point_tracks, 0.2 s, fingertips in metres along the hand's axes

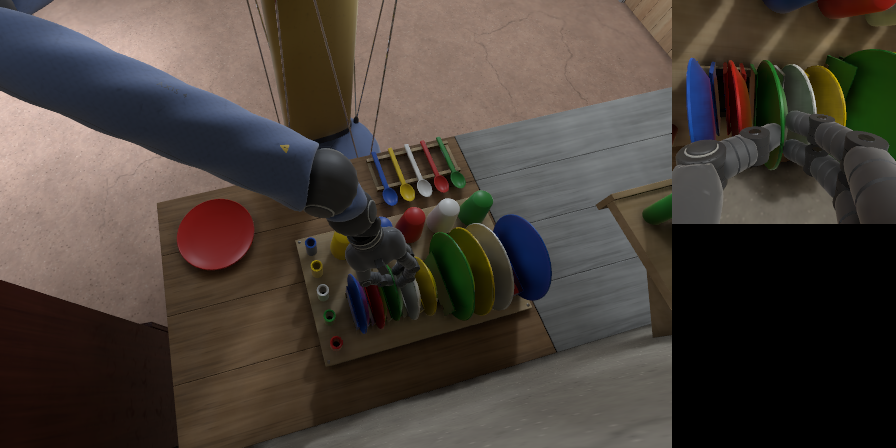R 120 111 785, 37 49 79, 90 -41 -16, 0, tips 0 -12 176, 15 10 178, -15 10 177. Base. Camera 927, 1 -39 -92
0: (376.0, 250.9, 0.691)
1: (387.8, 277.7, 0.787)
2: (396.6, 274.0, 0.784)
3 thumb: (0.000, -0.012, 0.176)
4 index: (0.015, 0.010, 0.178)
5 middle: (-0.015, 0.010, 0.177)
base: (0.000, 0.000, 0.000)

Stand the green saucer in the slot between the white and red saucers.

0: (387.5, 249.5, 0.695)
1: (388.6, 279.6, 0.792)
2: (397.5, 276.6, 0.791)
3 thumb: (0.000, -0.003, 0.172)
4 index: (0.015, 0.005, 0.176)
5 middle: (-0.015, 0.006, 0.176)
base: (0.000, 0.000, 0.001)
